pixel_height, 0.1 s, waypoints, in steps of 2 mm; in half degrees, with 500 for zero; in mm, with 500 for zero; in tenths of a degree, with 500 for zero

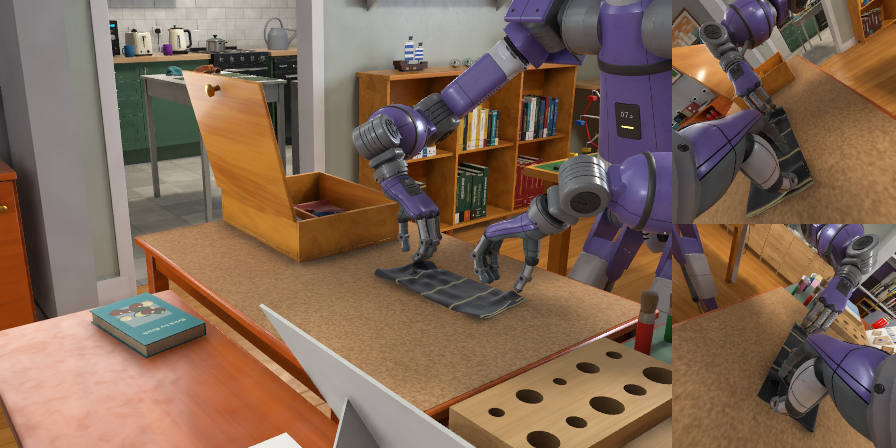R 147 421 1186, -5 100 5, 68 7 -73, 32, tips 15 24 124, 21 70 125, 4 70 126, -13 71 122. L 281 422 1039, -7 99 7, 68 10 -72, 32, tips 15 -23 124, 21 -70 125, 4 -70 125, -12 -70 121. Base. Camera 1239, 0 30 95, 100 1 0

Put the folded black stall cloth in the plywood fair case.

R402235423500500500501t500499500i500500500m500500500r500500500 L506264422500500499499t500499500i500500500m500499500r500500500 B500500500
